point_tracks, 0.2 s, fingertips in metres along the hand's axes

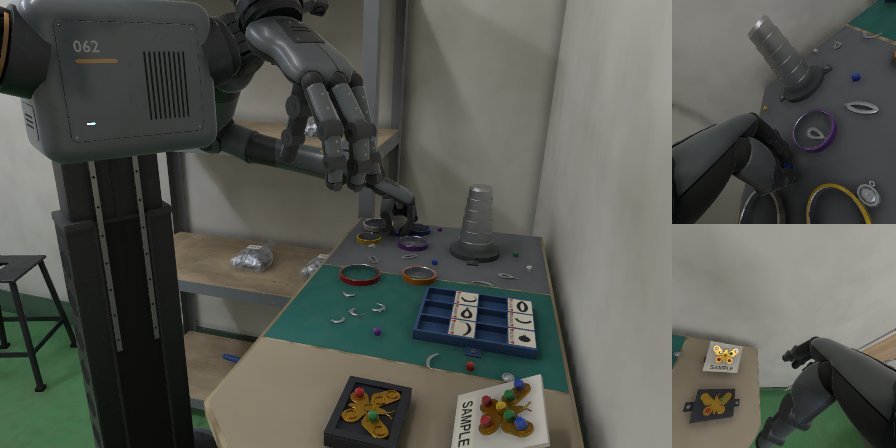R -13 -62 497, -1 94 33, 63 26 -73, 96, tips 17 -13 122, 29 106 123, 6 107 125, -18 107 121. L 151 14 1239, 2 91 41, -100 4 -4, 11, tips 16 -33 124, 25 -60 125, 6 -60 125, -13 -40 66. Base. Camera 440, 1 -94 -33
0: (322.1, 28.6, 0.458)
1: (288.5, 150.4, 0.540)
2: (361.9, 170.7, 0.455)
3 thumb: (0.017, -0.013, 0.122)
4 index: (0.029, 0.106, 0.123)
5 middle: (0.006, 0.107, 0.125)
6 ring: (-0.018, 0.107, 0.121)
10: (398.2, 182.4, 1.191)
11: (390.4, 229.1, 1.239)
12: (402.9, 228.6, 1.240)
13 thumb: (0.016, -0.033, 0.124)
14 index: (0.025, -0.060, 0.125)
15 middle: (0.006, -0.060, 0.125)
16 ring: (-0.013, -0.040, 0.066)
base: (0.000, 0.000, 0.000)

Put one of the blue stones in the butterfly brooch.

0: (323.5, 29.0, 0.458)
1: (289.6, 150.6, 0.540)
2: (363.2, 171.1, 0.455)
10: (398.3, 183.8, 1.193)
11: (392.6, 230.3, 1.241)
12: (400.7, 230.0, 1.242)
13 thumb: (0.017, -0.039, 0.124)
14 index: (0.024, -0.054, 0.125)
15 middle: (0.006, -0.054, 0.125)
base: (0.000, 0.000, -0.001)
